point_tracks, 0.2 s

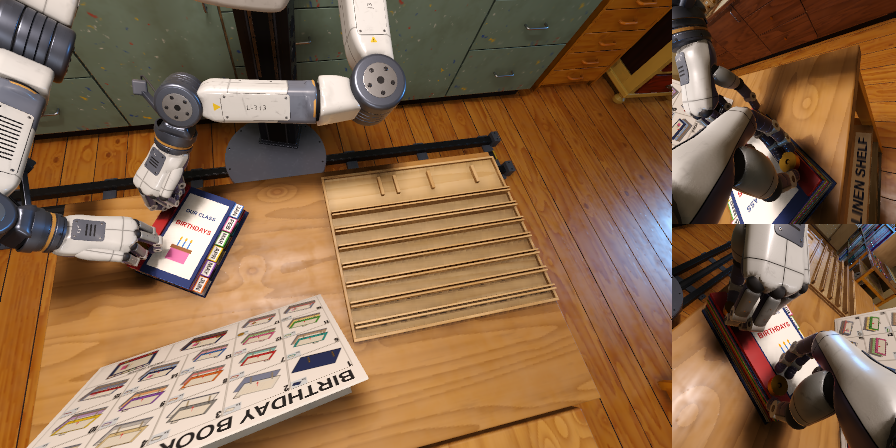R -380 43 592, -8 39 92, 98 -14 15, 32, tips 14 23 125, 24 70 126, 6 70 125, -10 40 66, -21 39 60. L -340 -60 641, -8 39 92, 63 -69 35, 17, tips 15 -30 124, 24 -63 125, 6 -61 124, -10 -40 62, -21 -39 56. Base. Camera 656, 8 -39 -92
0: (98.1, 220.5, 0.482)
1: (122.6, 247.6, 0.588)
2: (151.5, 243.5, 0.596)
3: (0.014, 0.023, 0.125)
4: (0.024, 0.070, 0.126)
5: (0.006, 0.070, 0.125)
6: (-0.010, 0.040, 0.066)
7: (-0.021, 0.039, 0.060)
10: (143.0, 160.9, 0.531)
11: (178.7, 188.4, 0.648)
12: (164.1, 200.3, 0.635)
13: (0.015, -0.030, 0.124)
14: (0.024, -0.063, 0.125)
15: (0.006, -0.061, 0.124)
16: (-0.010, -0.040, 0.062)
17: (-0.021, -0.039, 0.056)
base: (0.000, 0.000, 0.000)

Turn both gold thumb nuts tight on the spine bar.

0: (98.0, 220.6, 0.482)
1: (122.5, 247.7, 0.588)
2: (151.5, 243.5, 0.596)
3: (0.015, 0.023, 0.125)
10: (142.6, 161.0, 0.531)
11: (175.5, 190.9, 0.644)
12: (166.7, 198.0, 0.636)
13: (0.017, -0.048, 0.119)
14: (0.022, -0.054, 0.122)
15: (0.005, -0.055, 0.122)
16: (-0.010, -0.040, 0.059)
17: (-0.020, -0.039, 0.053)
